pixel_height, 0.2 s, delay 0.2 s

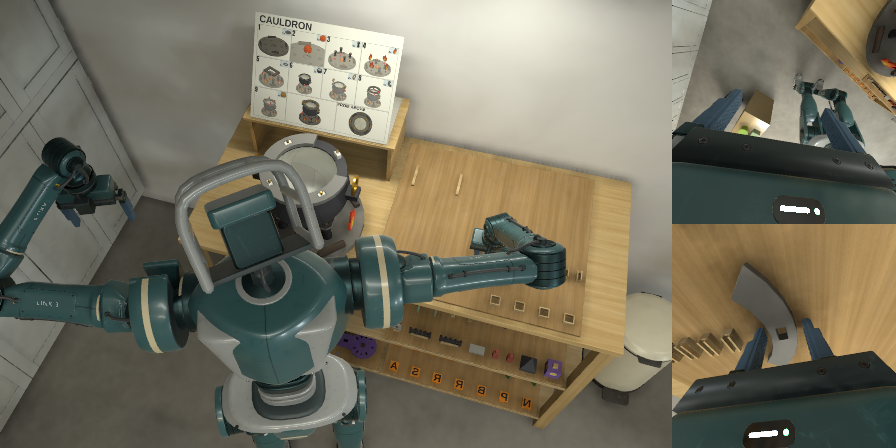R 373 1443 835, 7 98 19, -96 1 28, 50. L -552 1066 729, 0 100 0, 99 0 10, 110. Base. Camera 1469, -3 84 55, 100 4 0

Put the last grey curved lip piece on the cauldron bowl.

R487254025500500500460 L103217403
